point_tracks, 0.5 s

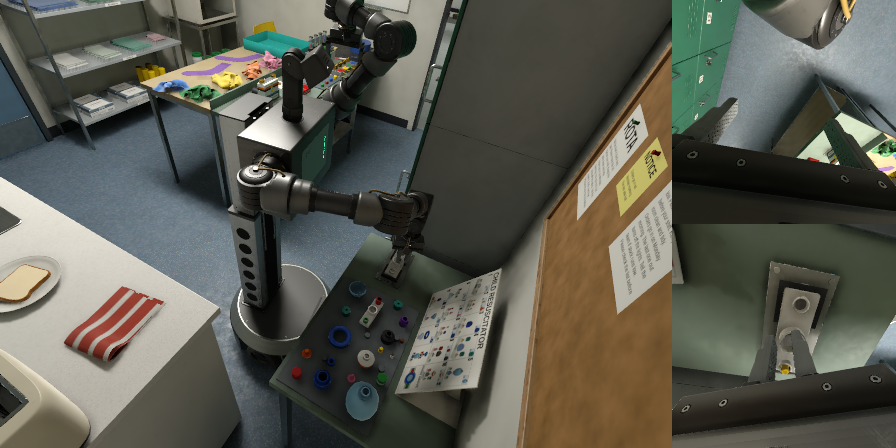R 257 136 1313, -9 72 69, -99 -12 0, 20. L 27 -608 1271, -9 60 80, -96 -26 8, 110. Base. Camera 1807, 9 -71 -69
0: (408.4, 236.7, 1.230)
1: (406.2, 258.5, 1.313)
2: (396.0, 257.3, 1.313)
10: (346.0, 28.1, 1.176)
11: (325.7, 58.0, 1.277)
12: (358.9, 65.7, 1.266)
base: (0.000, 0.000, 0.000)

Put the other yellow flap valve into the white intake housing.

0: (402.9, 263.5, 1.140)
1: (401.3, 284.9, 1.224)
2: (389.1, 283.6, 1.223)
10: (346.0, 28.1, 1.176)
11: (325.7, 58.0, 1.277)
12: (358.9, 65.6, 1.266)
